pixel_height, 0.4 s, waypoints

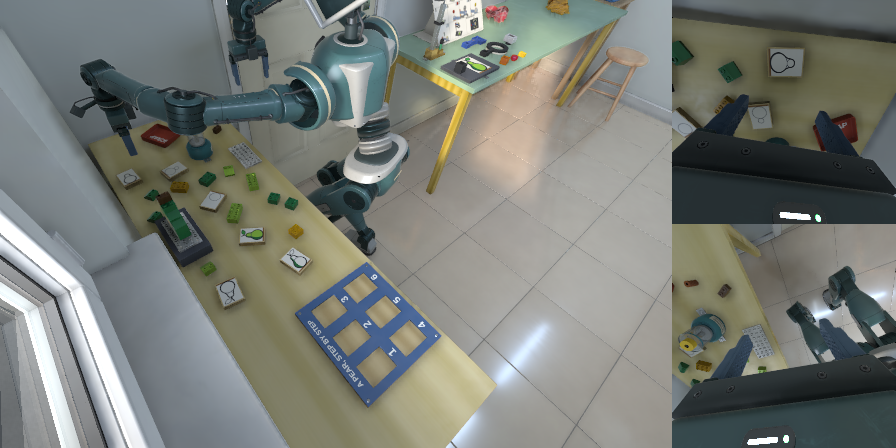R -260 590 1110, 1 100 0, 84 -1 55, 94. L -599 664 834, -5 100 -2, -53 -1 85, 94. Base. Camera 798, 4 78 63, 100 -5 0

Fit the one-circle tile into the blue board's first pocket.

R251076208 L122167050498476502500 B500500500
